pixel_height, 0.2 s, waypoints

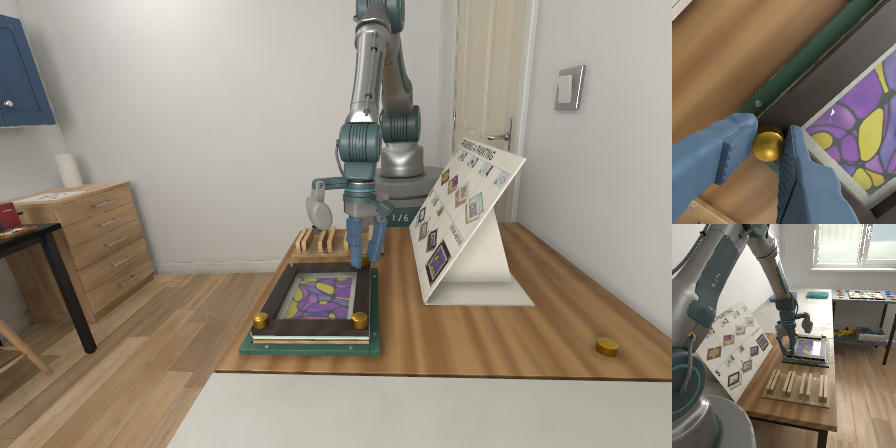R 24 304 635, -8 100 -5, -91 -9 -40, 23. Base. Camera 352, -3 32 95, 100 8 0

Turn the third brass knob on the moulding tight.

R357259050500510500514 B500500500
